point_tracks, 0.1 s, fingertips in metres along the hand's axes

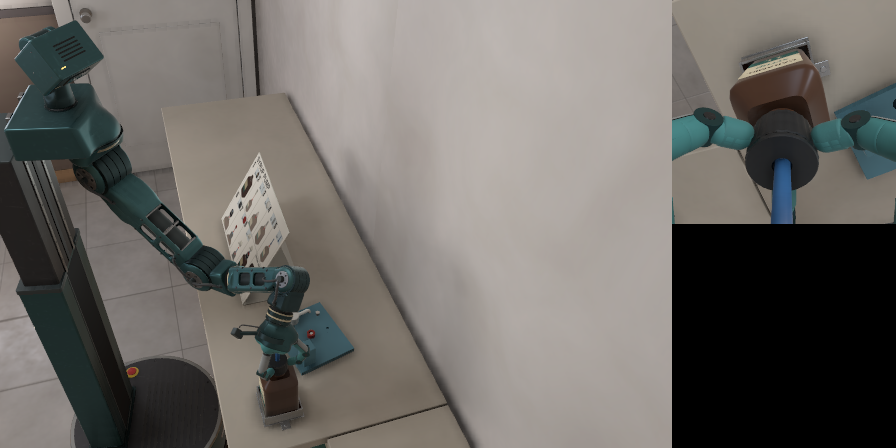R -141 342 1429, -3 76 65, 48 -56 67, 44, tips 0 -32 137, 26 15 136, -25 14 136. Base. Camera 1377, 3 -75 -66
0: (275.5, 332.0, 1.350)
1: (270.2, 372.8, 1.407)
2: (284.3, 353.9, 1.450)
3 thumb: (0.000, -0.032, 0.137)
4 index: (0.026, 0.015, 0.136)
5 middle: (-0.025, 0.014, 0.136)
base: (0.000, 0.000, 0.000)

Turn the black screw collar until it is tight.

0: (275.7, 331.5, 1.350)
1: (270.3, 372.8, 1.406)
2: (284.1, 352.7, 1.451)
3 thumb: (0.000, -0.033, 0.139)
4 index: (0.026, 0.015, 0.135)
5 middle: (-0.026, 0.015, 0.135)
